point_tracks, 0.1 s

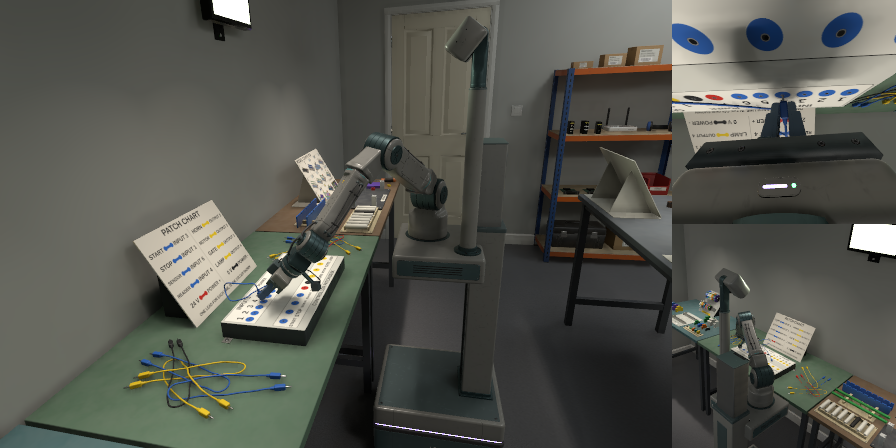R -210 203 1174, -66 64 40, -21 36 -91, 11. Base. Camera 639, -5 -95 -32
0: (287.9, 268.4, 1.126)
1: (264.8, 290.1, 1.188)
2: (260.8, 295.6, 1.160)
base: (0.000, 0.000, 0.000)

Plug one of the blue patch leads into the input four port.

0: (287.8, 270.1, 1.123)
1: (264.6, 292.2, 1.185)
2: (261.2, 297.1, 1.160)
